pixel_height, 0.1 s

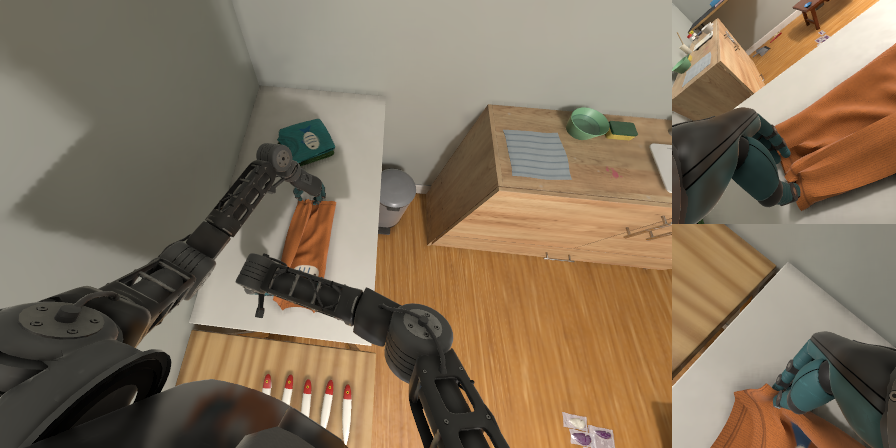R -187 791 86, 43 90 -5, -90 43 9, 0, tips 14 39 125, 22 51 126, 4 51 125, -13 47 121. L -97 788 392, -16 99 1, -98 -16 11, 36, tips 15 -21 125, 21 -72 126, 4 -72 125, -12 -73 122. Base. Camera 834, 0 93 36, 100 0 0

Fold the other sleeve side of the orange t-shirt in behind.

R273290043t505536482i496479489m501490494r500501500 L305198049499500491499t500500500i499500500m500500500r500500499 B500500500
